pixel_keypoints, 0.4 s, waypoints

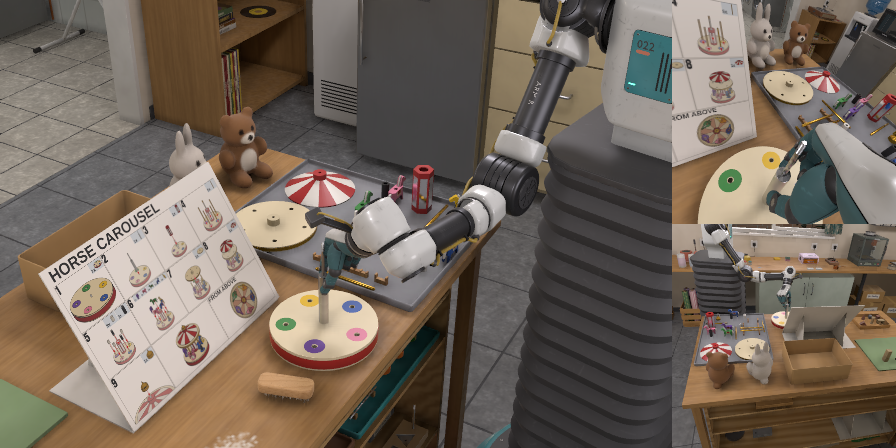R -21 101 1580, -33 82 47, -13 -53 84, 14, tips 15 27 124, 15 67 125, 7 44 65, -10 41 58, -22 41 52. Base. Camera 1860, 0 -84 -54

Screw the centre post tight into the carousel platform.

R499485518498586506478576498t500500500i500501500m499499508r500499506l501498506 B500500500
